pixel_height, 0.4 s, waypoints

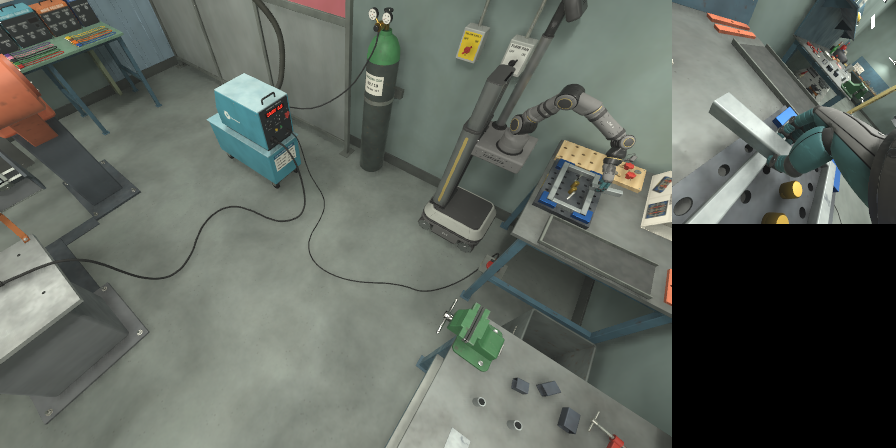R 1253 1043 906, 7 100 -5, -46 -1 -89, 19, tips 13 23 104, 20 54 105, 4 55 106. Base. Camera 1325, -1 83 56, 100 2 0

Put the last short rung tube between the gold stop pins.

R574178268496521492485t504530487i497481492m500488495
